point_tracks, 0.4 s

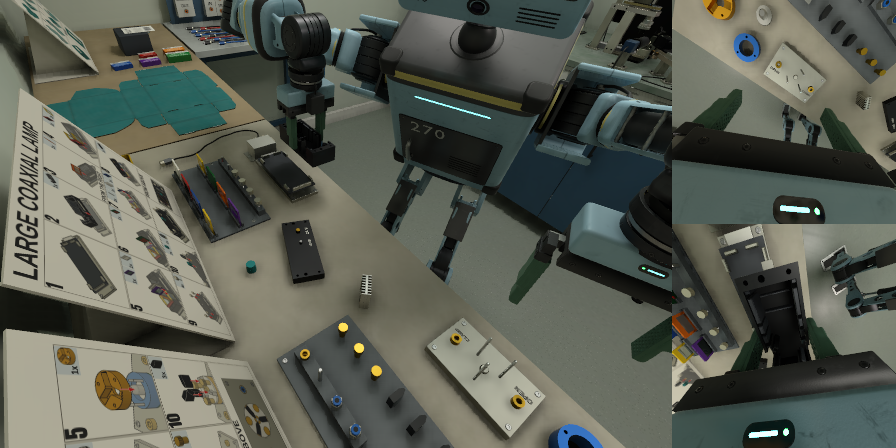R -67 -193 739, -6 72 69, 81 -37 45, 58. L 257 100 347, -5 71 70, -85 -40 34, 110. Base. Camera 1349, 6 -71 -70
0: (305.2, 83.9, 0.656)
1: (290.4, 142.2, 0.722)
2: (319.7, 133.6, 0.757)
10: (662.0, 240.3, 0.264)
11: (513.5, 288.2, 0.370)
12: (649.2, 349.2, 0.325)
base: (0.000, 0.000, 0.000)

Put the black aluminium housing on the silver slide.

0: (300.2, 97.9, 0.701)
1: (288.7, 150.8, 0.770)
2: (313.0, 143.3, 0.800)
10: (662.2, 240.9, 0.263)
11: (513.6, 288.6, 0.370)
12: (649.5, 349.7, 0.325)
